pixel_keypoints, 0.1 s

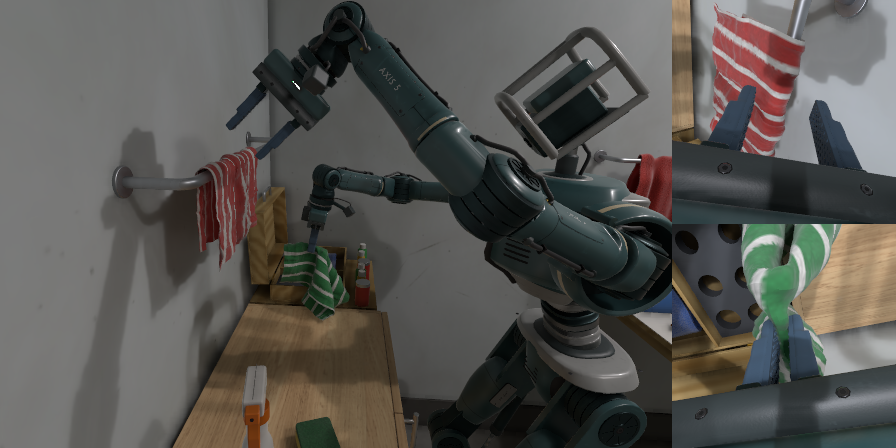R -70 66 1118, -21 93 30, -4 30 -95, 10. L -132 -132 588, -73 65 23, -69 -70 -20, 50. Base. Camera 585, 3 -95 -30

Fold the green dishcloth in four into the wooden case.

R486469476476527473476531480 L469283500 B500500500
